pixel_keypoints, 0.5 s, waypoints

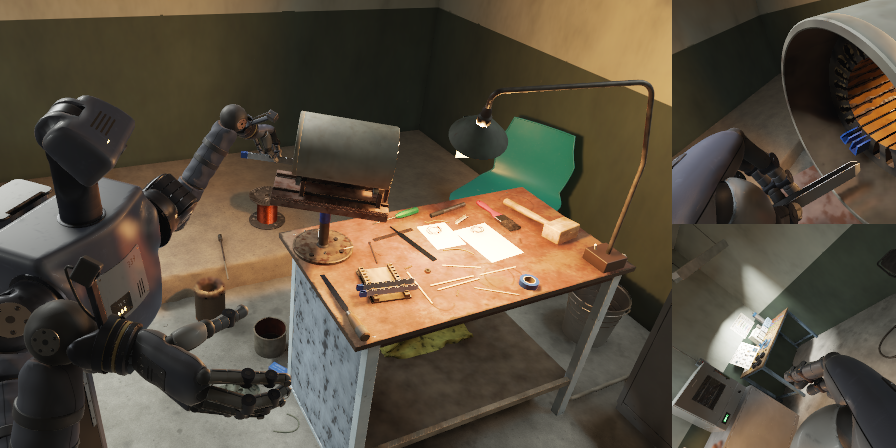R -91 143 681, 85 -14 52, 49 58 -65, 96, tips 15 -12 123, 21 106 124, 4 106 125, -13 107 122, -28 104 102. L -180 -202 1751, 31 77 56, -20 63 -75, 3, tips 15 -37 125, 21 -55 126, 4 -54 125, -13 -51 122, -28 -51 109. Base. Camera 1135, 7 -84 -54

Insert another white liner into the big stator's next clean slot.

R318724499 L432349504445401506447398502t498488496i499509497m500501499r501503499l500500500 B500500500
